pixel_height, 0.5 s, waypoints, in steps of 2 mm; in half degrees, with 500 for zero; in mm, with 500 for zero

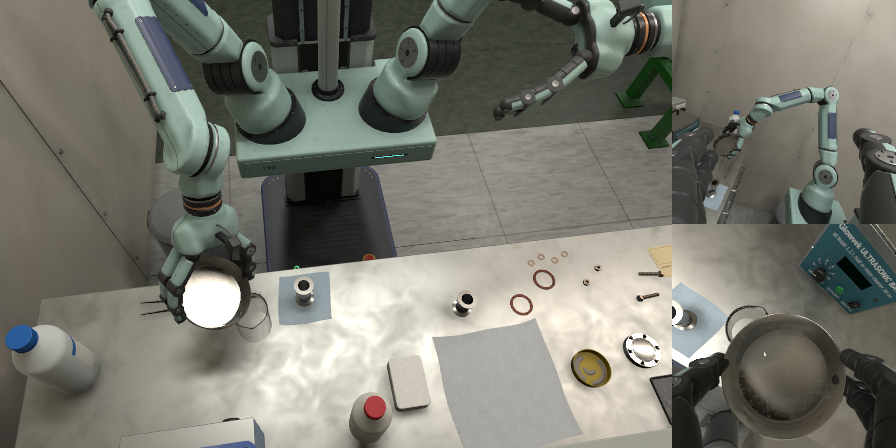R -202 819 352, -4 91 -40, -73 -30 -61, 124, tips 0 -75 177, 15 74 178, -15 69 178. L 249 463 576, -99 7 -8, -11 -42 90, 152, tips 0 92 177, 15 -91 178, -15 -91 178. Camera 1876, 2 86 51, 100 -2 0

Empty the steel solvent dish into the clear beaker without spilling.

R215287532503500516485t500520502i500483502m500483501 L501046707
